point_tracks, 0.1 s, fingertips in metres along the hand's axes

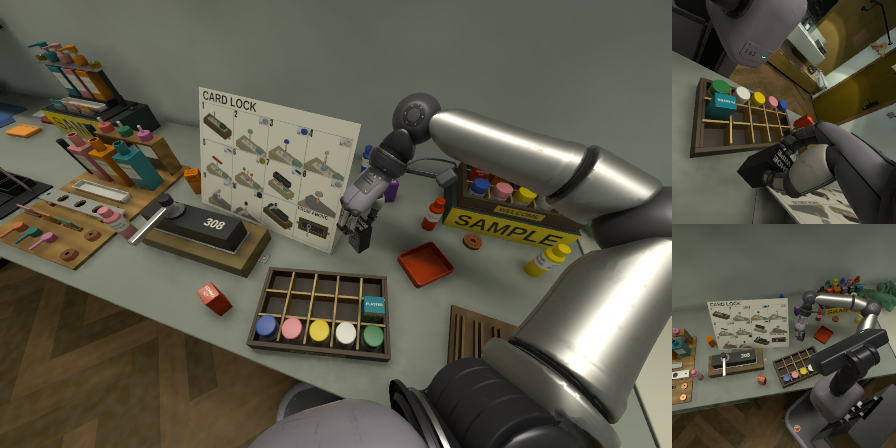R 47 5 437, 0 62 78, -82 45 -35, 25, tips 13 21 104, 20 58 105, 5 58 105, -8 36 47. Base. Head -13 52. Camera 493, 0 -62 -78
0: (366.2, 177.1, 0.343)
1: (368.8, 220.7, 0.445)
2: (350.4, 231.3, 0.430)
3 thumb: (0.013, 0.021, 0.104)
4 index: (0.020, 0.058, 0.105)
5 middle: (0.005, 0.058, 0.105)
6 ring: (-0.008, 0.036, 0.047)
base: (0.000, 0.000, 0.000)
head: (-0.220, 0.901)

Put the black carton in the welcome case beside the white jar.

0: (348.4, 183.6, 0.336)
1: (350.4, 227.1, 0.437)
2: (339.9, 236.6, 0.423)
3 thumb: (0.014, 0.029, 0.103)
4 index: (0.019, 0.055, 0.104)
5 middle: (0.006, 0.054, 0.103)
